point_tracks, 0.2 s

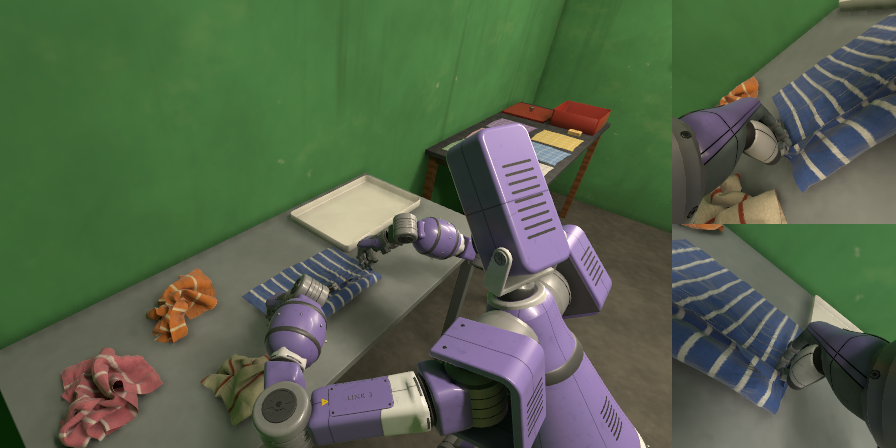R 99 137 1279, -5 83 56, -73 -41 55, 0, tips 15 47 121, 21 55 125, 4 55 124, -13 52 122. L -135 267 1065, -5 82 56, 73 42 -55, 0, tips 14 -50 120, 21 -55 125, 5 -51 123, -12 -51 122. Base. Camera 1702, 5 -83 -56
0: (369.4, 235.3, 1.213)
1: (368.3, 267.1, 1.274)
2: (363.5, 264.2, 1.285)
3: (0.015, 0.047, 0.121)
4: (0.021, 0.055, 0.125)
5: (0.004, 0.055, 0.124)
6: (-0.013, 0.052, 0.122)
10: (283.4, 290.1, 0.998)
11: (287.0, 324.9, 1.060)
12: (282.0, 320.7, 1.071)
13: (0.014, -0.050, 0.120)
14: (0.021, -0.055, 0.125)
15: (0.005, -0.051, 0.123)
16: (-0.012, -0.051, 0.122)
base: (0.000, 0.000, 0.000)

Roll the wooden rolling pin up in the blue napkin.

0: (369.5, 235.3, 1.212)
1: (368.3, 267.1, 1.274)
2: (363.5, 264.1, 1.285)
3: (0.016, 0.054, 0.118)
4: (0.021, 0.049, 0.122)
5: (0.004, 0.053, 0.123)
10: (283.4, 290.1, 0.997)
11: (287.0, 324.8, 1.060)
12: (282.0, 320.7, 1.071)
13: (0.018, -0.064, 0.112)
14: (0.020, -0.042, 0.119)
15: (0.005, -0.047, 0.121)
